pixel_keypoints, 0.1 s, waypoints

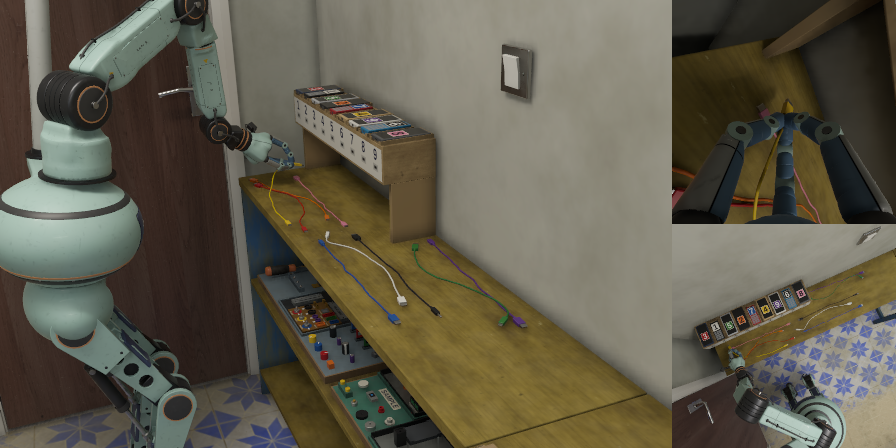R -136 -178 2188, 75 32 58, 65 -19 -73, 0, tips 0 -6 148, 5 4 147, -7 5 147. Base. Camera 1460, -5 -93 -37

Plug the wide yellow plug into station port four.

R418381499450406499454403499t500508496i492495495m508494495 B500500500
